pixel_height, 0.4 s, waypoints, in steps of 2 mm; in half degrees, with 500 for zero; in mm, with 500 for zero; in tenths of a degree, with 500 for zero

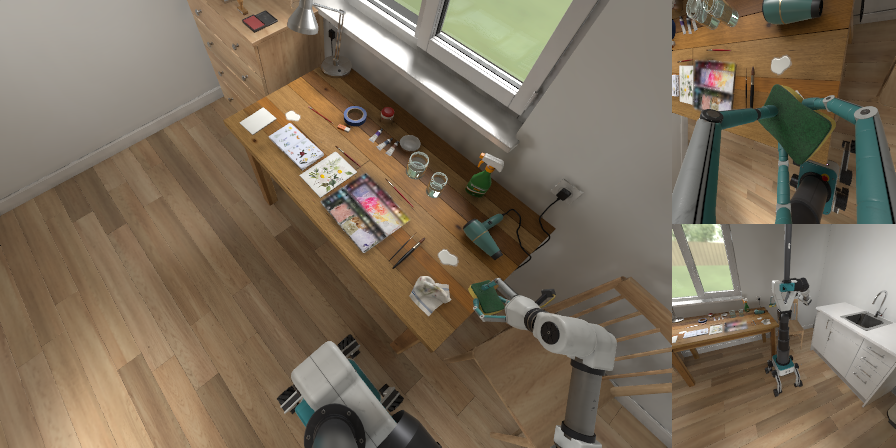R 442 971 256, -13 84 53, 18 54 -82, 42, tips 0 -16 199, 30 17 199, -28 15 199. Base. Camera 1966, 0 89 45, 100 0 0

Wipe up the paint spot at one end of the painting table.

R469269468506480502485t500503499i494497499m507497498 B500500500
